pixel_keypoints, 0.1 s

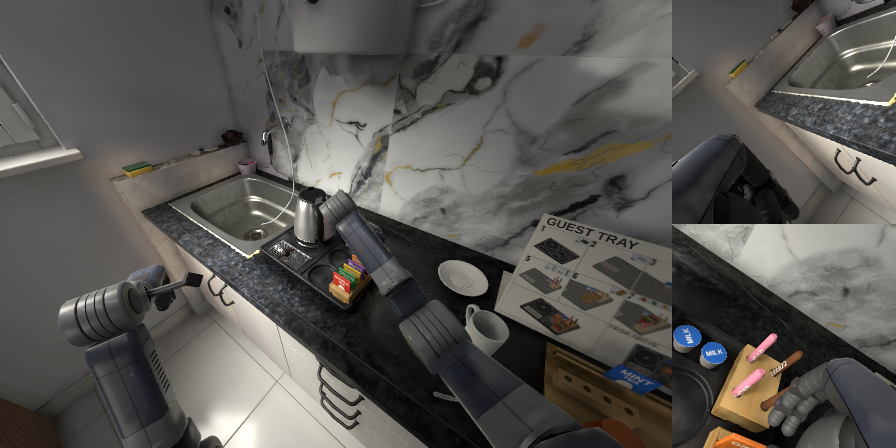R 81 84 716, 0 81 59, 74 -39 54, 14, tips 15 32 125, 24 61 125, 6 61 125, -10 41 65, -22 40 58. L -382 169 548, -12 64 76, 48 71 -52, 0, tips 21 -44 80, 17 -48 125, 6 -44 74, -10 -40 66, -22 -39 60. Base. Camera 1473, 0 -80 -61

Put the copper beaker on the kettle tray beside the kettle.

R529491500523543503528537497t500500500i500500500m500500500r500500501l501499501 L310570500t501500500i500500500m500500500r500500500l500500500 B500500500
